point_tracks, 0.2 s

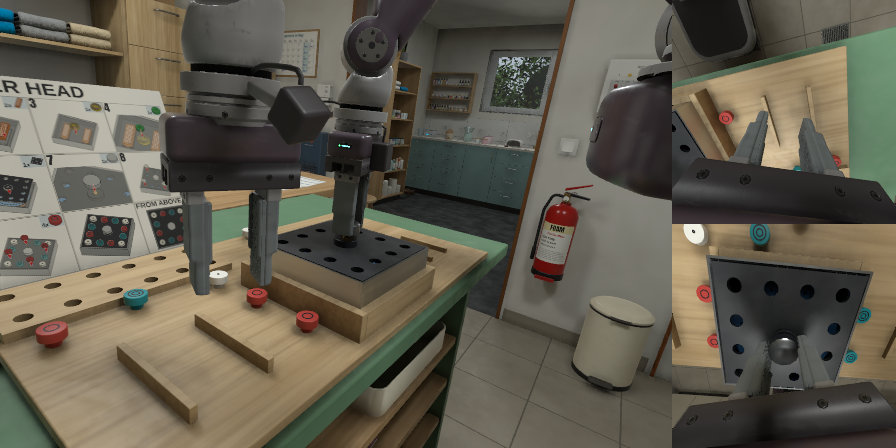R 17 -3 536, -10 95 29, 36 -23 90, 34. L -87 39 318, -8 95 29, -87 7 -49, 39. Base. Camera 262, 9 -95 -28
0: (357.1, 133.6, 0.502)
1: (340.7, 225.4, 0.512)
2: (353.5, 216.5, 0.561)
10: (230.9, 120.6, 0.283)
11: (192.7, 274.4, 0.303)
12: (264.5, 264.9, 0.332)
base: (0.000, 0.000, 0.000)

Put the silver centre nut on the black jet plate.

0: (356.3, 135.0, 0.502)
1: (335.9, 223.9, 0.523)
2: (357.2, 220.2, 0.551)
